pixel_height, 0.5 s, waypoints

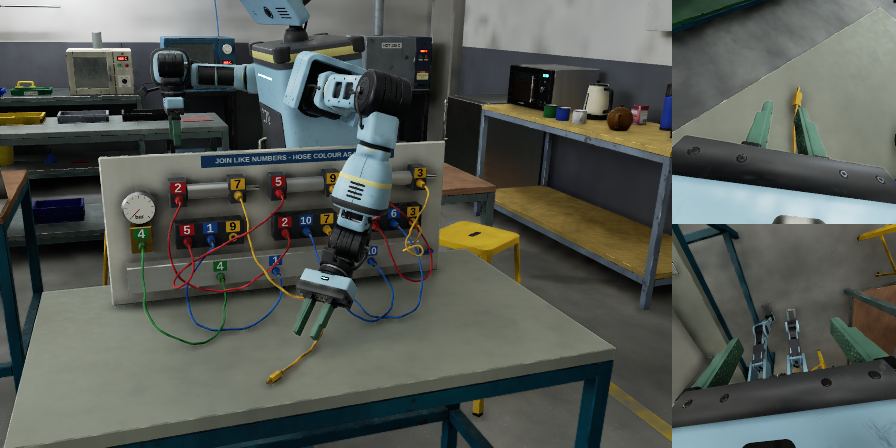R -467 345 1905, 0 100 0, -33 0 95, 110. L -48 585 1153, -39 65 -65, -85 1 52, 29. Base. Camera 671, 0 30 95, 100 -1 0

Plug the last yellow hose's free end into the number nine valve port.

R175137326500500500500 L307330086500500500500 B541499501
